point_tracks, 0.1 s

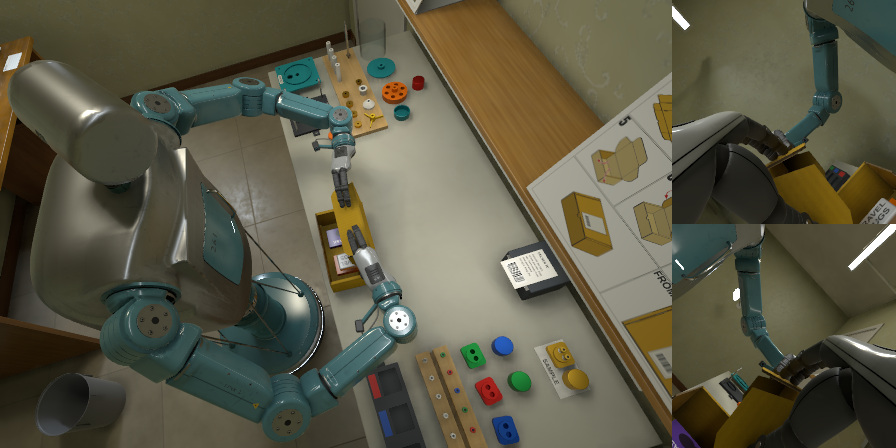R 58 62 880, -11 -32 94, -38 -86 -33, 80, tips 16 0 125, 21 94 127, 4 96 125. L 25 -69 952, 19 95 26, 10 -28 95, 80, tips 15 1 125, 21 -92 126, 4 -97 125. Base. Camera 993, -13 -45 -88
0: (368.1, 269.2, 0.767)
1: (365.5, 264.6, 0.897)
2: (351.0, 230.8, 0.864)
3: (0.016, 0.000, 0.125)
4: (0.021, 0.094, 0.127)
5: (0.004, 0.096, 0.125)
10: (336.0, 152.4, 0.921)
11: (345.9, 193.3, 1.000)
12: (343.0, 201.3, 0.904)
13: (0.015, 0.001, 0.125)
14: (0.021, -0.092, 0.126)
15: (0.004, -0.097, 0.125)
base: (0.000, 0.000, 0.000)

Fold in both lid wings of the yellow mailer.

0: (367.7, 268.3, 0.771)
1: (364.7, 262.9, 0.900)
2: (350.9, 230.3, 0.867)
3: (0.016, 0.003, 0.126)
4: (0.021, 0.095, 0.127)
5: (0.004, 0.095, 0.126)
10: (336.9, 153.5, 0.921)
11: (346.6, 194.9, 0.997)
12: (343.7, 202.1, 0.904)
13: (0.013, -0.002, 0.125)
15: (0.004, -0.096, 0.126)
